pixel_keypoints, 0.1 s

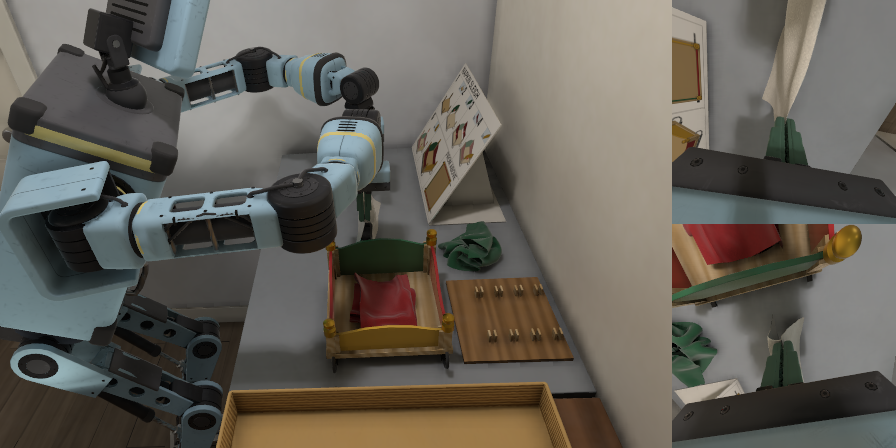R 63 -20 1128, 6 82 57, -100 4 6, 2. L 66 -151 1312, 5 81 58, -100 4 4, 2. Base. Camera 1527, -7 -81 -58

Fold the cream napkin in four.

R534404492539477492532477492 L532338493530404493535403494
